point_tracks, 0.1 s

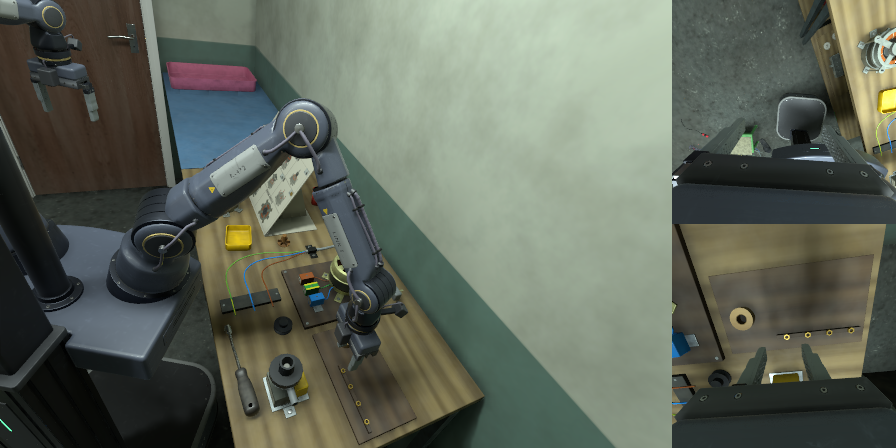R 27 294 774, -19 77 61, 38 63 -68, 50. L -694 -295 894, -18 77 61, 98 20 4, 110. Base. Camera 780, 18 -77 -61
0: (359.1, 321.4, 0.701)
1: (340.9, 339.5, 0.798)
2: (353.3, 366.8, 0.751)
10: (55.1, 61.5, 0.821)
11: (94.8, 115.3, 0.896)
12: (44.8, 105.0, 0.891)
base: (0.000, 0.000, 0.000)

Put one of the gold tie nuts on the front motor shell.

0: (357.8, 331.9, 0.714)
1: (340.2, 348.7, 0.811)
2: (352.4, 376.0, 0.764)
10: (55.2, 61.5, 0.821)
11: (94.9, 115.3, 0.896)
12: (44.8, 105.0, 0.892)
